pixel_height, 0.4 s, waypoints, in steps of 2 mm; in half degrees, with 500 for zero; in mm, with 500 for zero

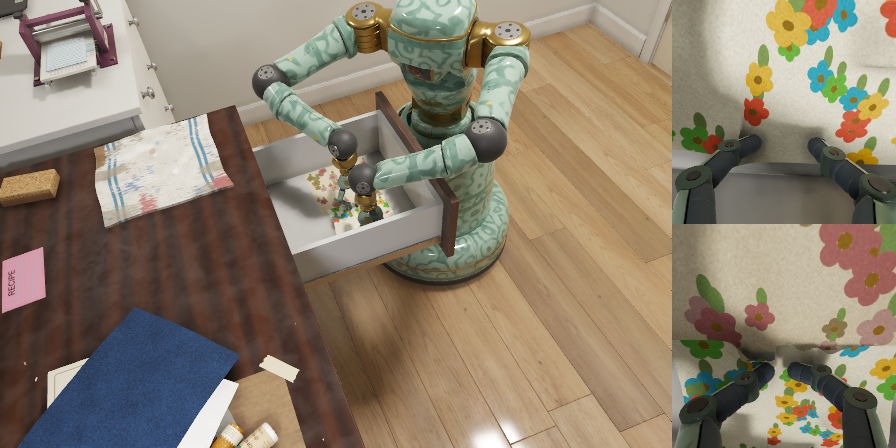R -56 969 887, 7 98 -19, 93 1 36, 7, tips 0 -11 94, 0 7 93. L -12 967 772, 7 98 -18, 94 -1 35, 27, tips 0 20 96, 0 -18 96. Camera 1528, -8 76 65, 99 10 0

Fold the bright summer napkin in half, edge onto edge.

R354205279500500500526t500486503i500513503 L374241279500500500503t500500500i500498501
